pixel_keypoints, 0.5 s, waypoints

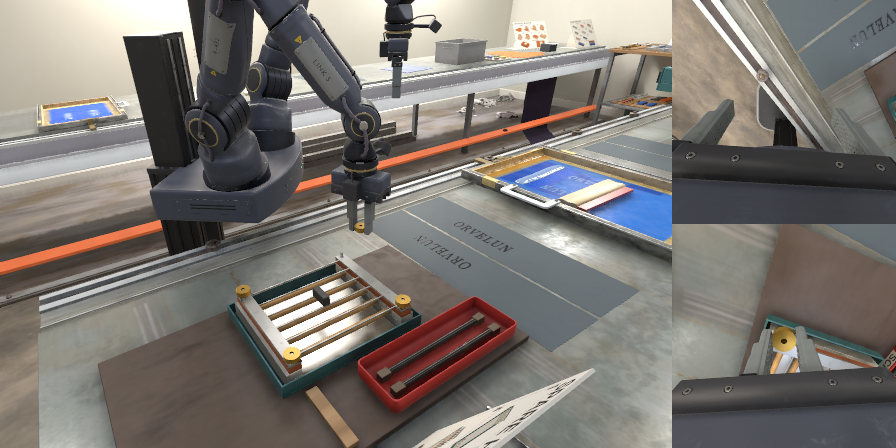R 52 4 870, 3 88 48, 85 23 -47, 25. L 156 -350 1076, 3 88 48, -13 48 -87, 110. Base. Camera 544, -3 -88 -48

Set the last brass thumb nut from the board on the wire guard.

R507423479504507464513503497 L561221500559304500559290500 B500500500
